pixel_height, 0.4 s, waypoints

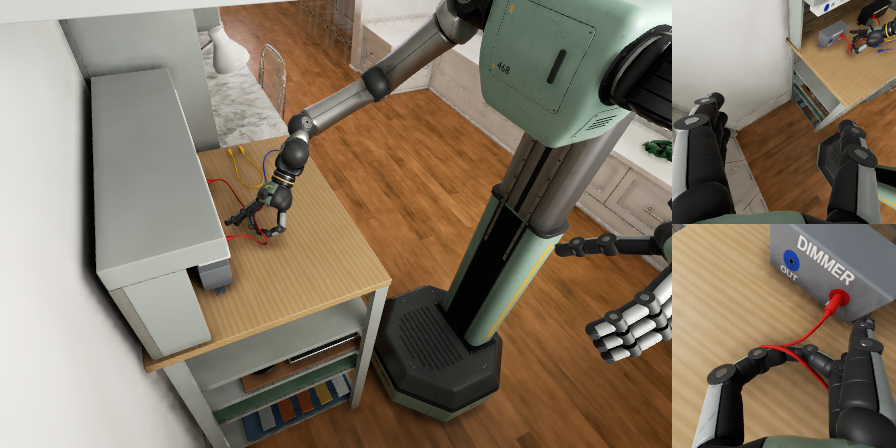R -167 754 692, -38 75 -54, -90 -17 39, 0, tips 0 -5 129, 23 84 143, 0 5 132, -23 78 145. L 321 369 266, -74 68 5, 18 13 97, 126, tips 0 76 145, 23 -74 147, 0 -74 147, -23 -74 147. Base. Camera 783, 3 71 70, 100 -5 0

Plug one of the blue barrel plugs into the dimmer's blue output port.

R259238013500499500500t500518484i500504497m500469472r500500500 L586288414500500500500 B500500501
